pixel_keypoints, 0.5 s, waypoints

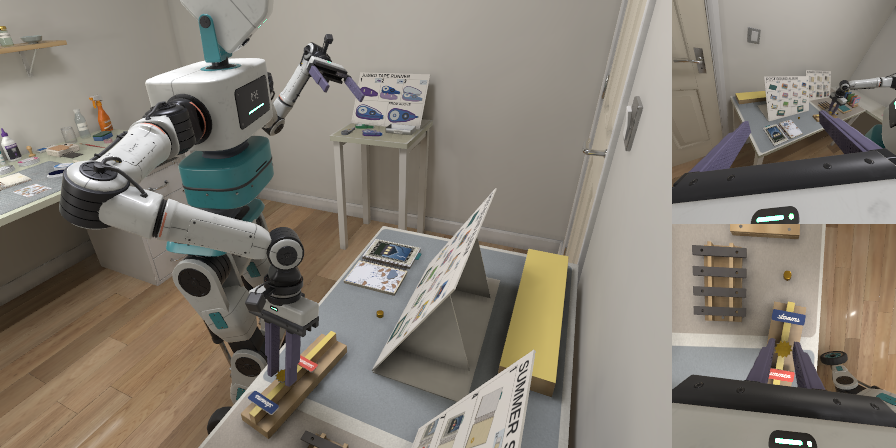R -103 286 808, -5 94 33, -83 -23 51, 33. L 24 -418 1337, 39 71 -59, -81 -4 -59, 128. Base. Camera 704, -6 -87 -49

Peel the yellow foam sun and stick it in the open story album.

R455605532469688537447684518 L492274500 B500500500
